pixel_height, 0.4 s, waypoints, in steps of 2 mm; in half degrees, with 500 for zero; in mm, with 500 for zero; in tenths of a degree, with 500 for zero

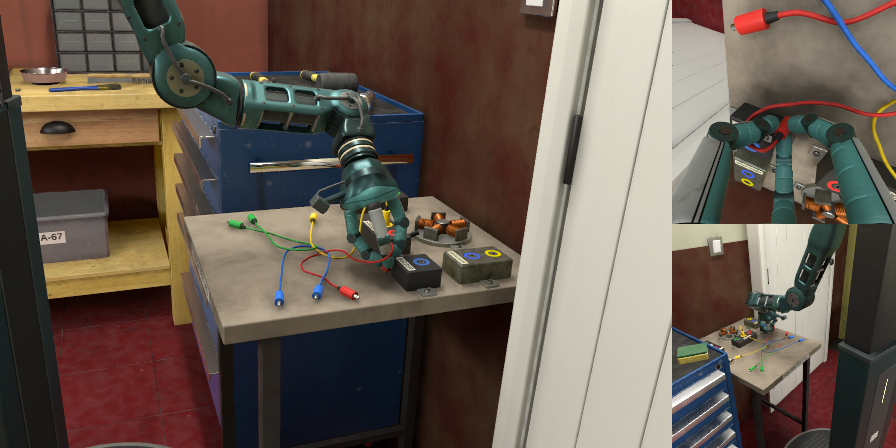R 95 414 937, 31 94 -15, -5 17 98, 10, tips 0 -15 152, 11 7 152, -11 6 151. Base. Camera 1246, 1 36 93, 100 -3 0

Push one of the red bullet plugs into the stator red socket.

R384233433501499502511t500525485i471483477m528484478 B500500500
